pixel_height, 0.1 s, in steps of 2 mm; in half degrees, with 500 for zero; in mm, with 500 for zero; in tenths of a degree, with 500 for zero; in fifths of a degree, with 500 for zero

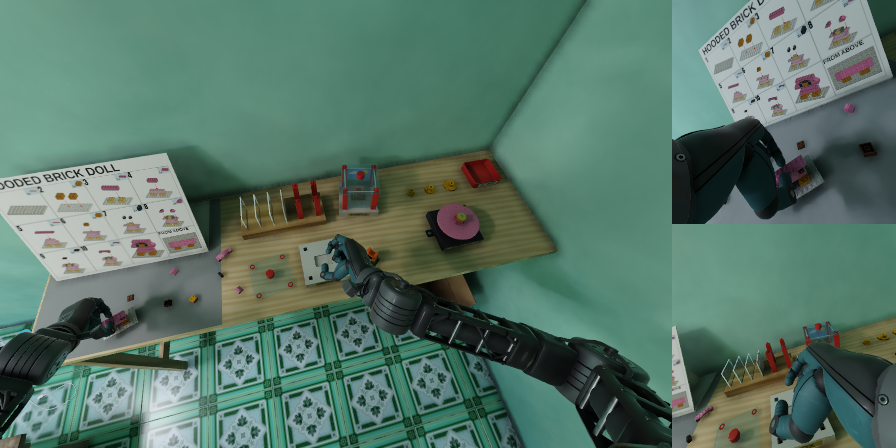R -27 596 246, -73 67 15, 21 0 98, 13, tips 18 27 106, 18 67 108, 7 43 74, -10 40 66. L -562 711 130, 1 100 1, 56 1 -83, 4, tips 18 -32 107, 18 -58 109, 7 -44 63, -10 -43 56. Base. Head -13 60. Camera 1516, 0 87 50, 100 0 0

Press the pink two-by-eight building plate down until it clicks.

R323259460500500500501t500499500m500500500r500500500 L110319402500500501496t500496497i501506497m500500500r500500500 B500500500
